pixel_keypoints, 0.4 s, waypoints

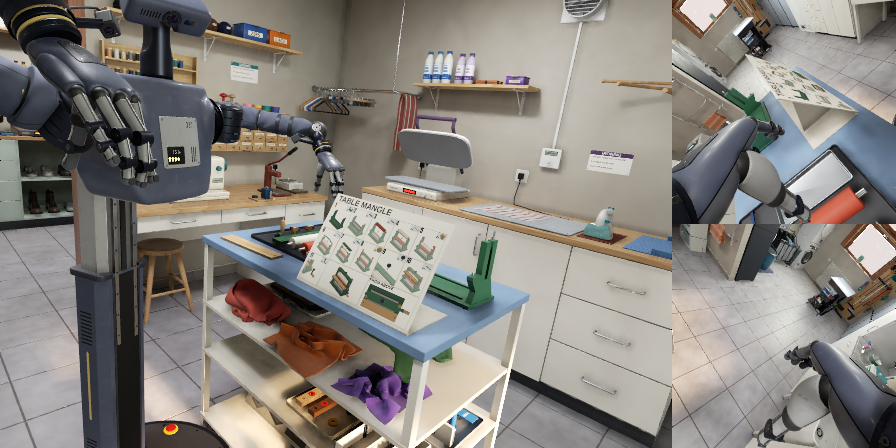R -262 -66 487, -9 97 24, 93 17 -32, 96, tips 15 -12 123, 21 106 124, 4 106 125, -13 107 122, -28 104 102. L -33 -112 1470, -9 97 24, -61 -25 75, 96, tips 15 12 123, 23 -106 124, 6 -106 125, -10 -40 66, -21 -39 60. Base. Camera 499, 10 -97 -24

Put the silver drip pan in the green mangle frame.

R273252498240407498316427498t500500500 L494399499481447499501456500t500500500i499500500m500500500r500500500l500500500 B600503536
